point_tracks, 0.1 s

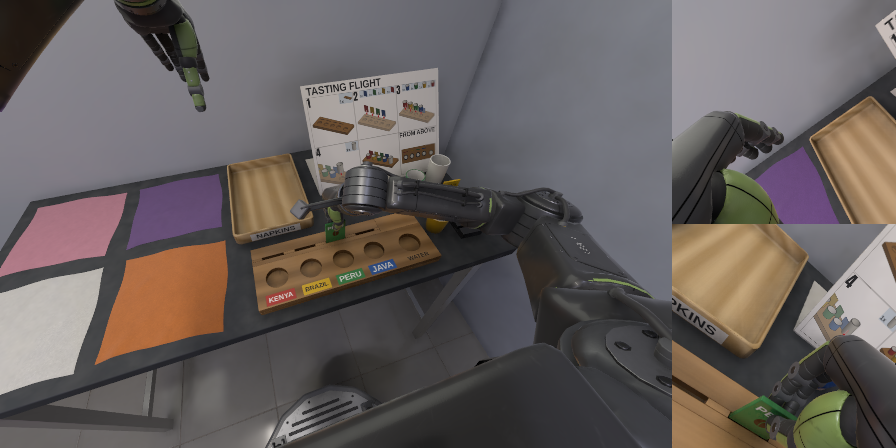R -2 0 606, 1 64 77, -32 -73 60, 0, tips 15 39 124, 23 54 125, 6 54 125, -10 43 56, -22 42 51. L -224 -225 422, 0 64 77, 31 73 -61, 96, tips 15 12 123, 21 -106 124, 4 -106 125, -13 -107 122, -28 -104 102. Base. Head -18 50. Camera 551, 0 -64 -77
0: (333.7, 185.2, 0.513)
1: (335.7, 226.3, 0.600)
2: (333.0, 220.1, 0.612)
3: (0.015, 0.039, 0.124)
4: (0.023, 0.054, 0.125)
5: (0.006, 0.054, 0.125)
6: (-0.010, 0.043, 0.056)
7: (-0.022, 0.042, 0.051)
10: (161.2, -11.2, 0.330)
11: (198.4, 102.1, 0.386)
12: (199.5, 73.6, 0.457)
13: (0.015, 0.012, 0.123)
14: (0.021, -0.106, 0.124)
15: (0.004, -0.106, 0.125)
16: (-0.013, -0.107, 0.122)
17: (-0.028, -0.104, 0.102)
base: (0.000, 0.000, 0.000)
head: (-0.314, 0.871)

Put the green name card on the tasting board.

0: (333.9, 186.3, 0.516)
1: (335.8, 227.1, 0.602)
2: (333.1, 220.9, 0.614)
3: (0.017, 0.055, 0.118)
4: (0.022, 0.045, 0.122)
5: (0.006, 0.047, 0.121)
6: (-0.011, 0.042, 0.056)
